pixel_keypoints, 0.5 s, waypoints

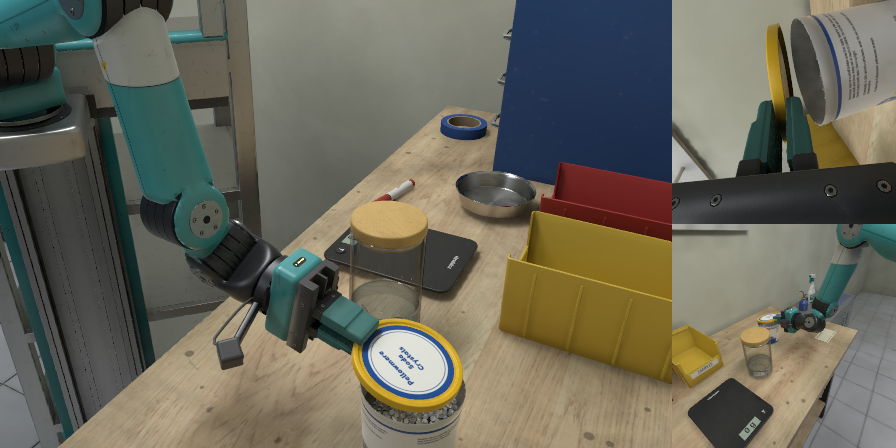R 25 116 665, 83 44 -34, -18 79 58, 9. Camera 577, 0 -87 -50

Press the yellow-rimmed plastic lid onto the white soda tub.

R432590504522660508519680500
